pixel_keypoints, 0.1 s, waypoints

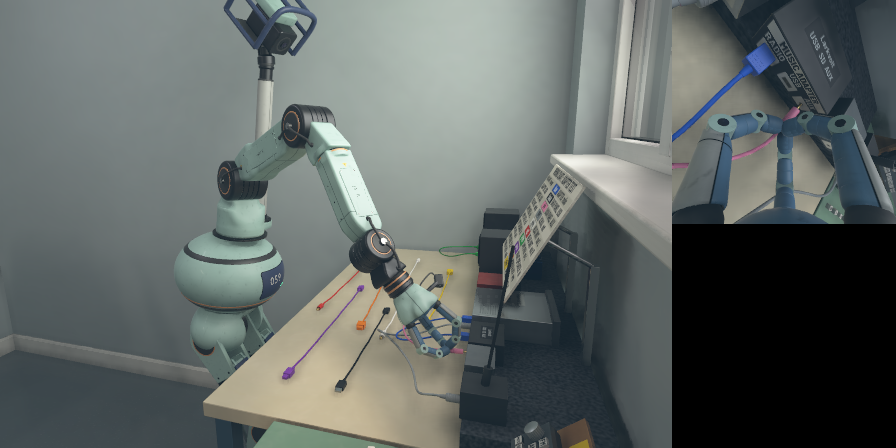R 228 251 913, 62 78 -11, -2 -13 -99, 1, tips 0 -10 133, 5 3 131, -8 6 133. Base. Camera 487, -3 -98 -21

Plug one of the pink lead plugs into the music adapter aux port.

R578614499615685495617686501t500506496i494497496m508494493 B500500500
